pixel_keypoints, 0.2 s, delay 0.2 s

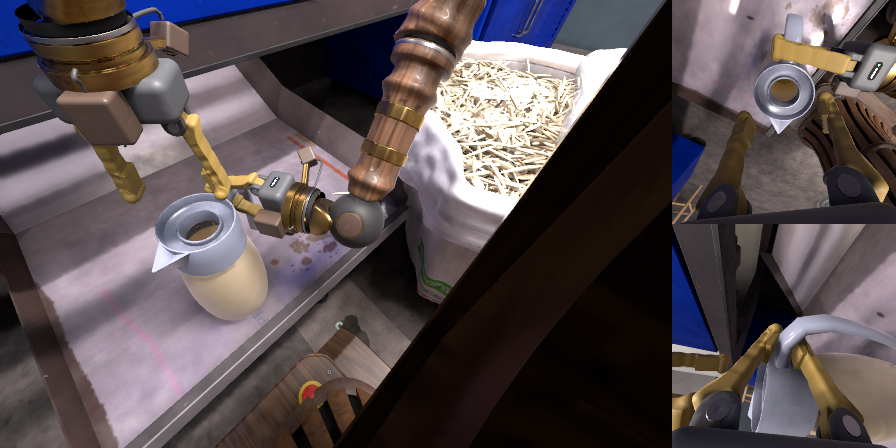R -172 -48 392, -95 -21 25, 8 59 81, 7. L -177 -43 293, -6 60 80, 99 -5 11, 78. Camera 754, 1 -64 -77

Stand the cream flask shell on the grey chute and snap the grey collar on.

R458474500377431471393469528 L272268495
